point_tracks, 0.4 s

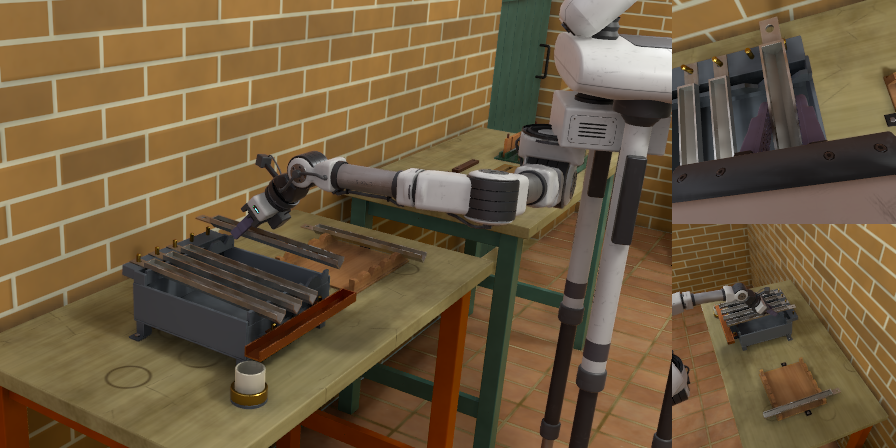R -192 12 1776, -63 52 58, 53 -26 81, 28. Base. Camera 792, 6 -94 -33
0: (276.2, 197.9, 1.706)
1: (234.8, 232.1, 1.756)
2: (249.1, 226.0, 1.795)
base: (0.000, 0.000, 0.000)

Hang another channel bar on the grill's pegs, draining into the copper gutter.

0: (273.6, 199.5, 1.698)
1: (233.8, 233.3, 1.752)
2: (245.2, 228.5, 1.782)
